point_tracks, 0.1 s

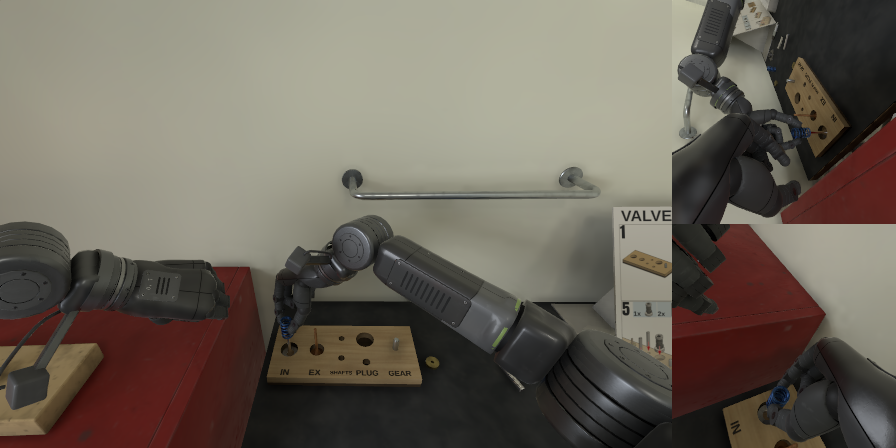R -87 174 549, -23 94 25, -69 -34 64, 8, tips 16 30 124, 15 63 125, 7 44 67, -10 41 59, -21 40 53. L -193 137 462, -2 45 89, -100 5 -5, 9, tips 15 -30 124, 15 -64 126, 7 -44 74, -10 -40 66, -21 -39 60. Base. Head 9 20. Camera 504, -2 -88 -48
0: (299.6, 259.2, 0.520)
1: (290.7, 325.1, 0.540)
2: (281.5, 316.6, 0.558)
3: (0.016, 0.030, 0.124)
4: (0.015, 0.063, 0.125)
5: (0.007, 0.044, 0.067)
6: (-0.010, 0.041, 0.059)
7: (-0.021, 0.040, 0.053)
10: (169.3, 295.6, 0.355)
11: (196.2, 315.1, 0.461)
12: (216.1, 313.9, 0.463)
13: (0.015, -0.030, 0.124)
14: (0.015, -0.064, 0.126)
15: (0.007, -0.044, 0.074)
16: (-0.010, -0.040, 0.066)
17: (-0.021, -0.039, 0.060)
base: (0.000, 0.000, 0.000)
head: (0.148, 0.351)

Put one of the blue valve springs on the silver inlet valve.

0: (300.2, 265.5, 0.525)
1: (290.0, 329.2, 0.548)
2: (283.5, 323.0, 0.561)
3: (0.016, 0.035, 0.123)
4: (0.015, 0.058, 0.124)
10: (169.2, 295.6, 0.355)
11: (196.3, 315.1, 0.461)
12: (215.9, 313.9, 0.463)
14: (0.015, -0.065, 0.125)
15: (0.007, -0.043, 0.074)
